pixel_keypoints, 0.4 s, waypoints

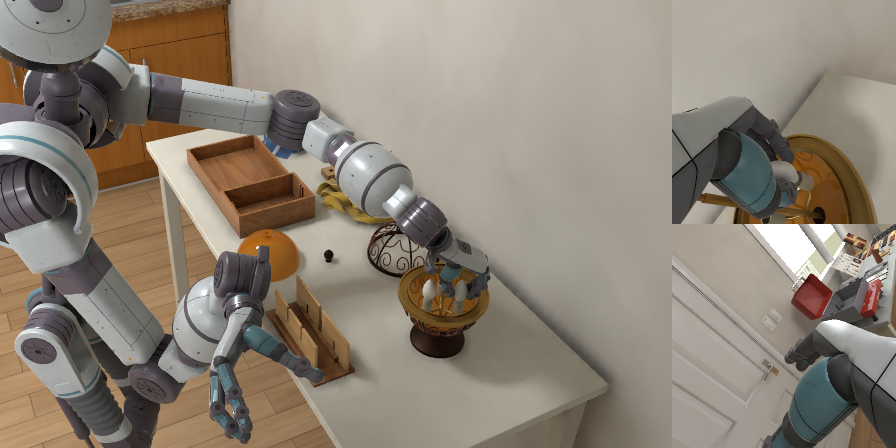R -85 260 1162, 69 61 -39, -70 41 -58, 119, tips 21 -14 152, 30 130 154, 6 130 155. L 289 155 1818, -5 68 73, -99 7 -14, 23, tips 21 -38 152, 33 -81 154, 9 -82 154. Base. Camera 1379, 2 -80 -59

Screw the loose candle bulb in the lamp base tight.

R393677500477721500407797500 L630546501611597502633596500t500501500i500499500m500499500 B500500500
